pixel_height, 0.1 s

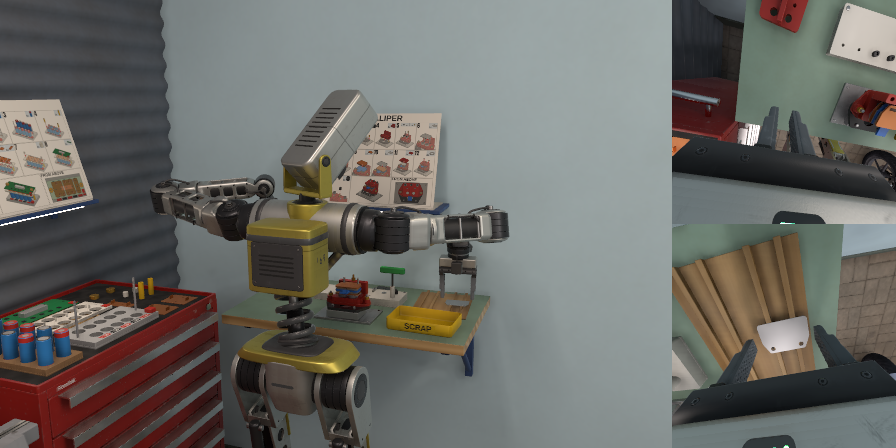R 368 614 1915, 0 100 0, 95 0 -30, 80. L -207 469 1930, 5 99 13, 93 0 -37, 17. Base. Camera 651, 0 20 98, 100 1 0

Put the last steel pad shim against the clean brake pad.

R456294035500500500500 L270250182 B500500500
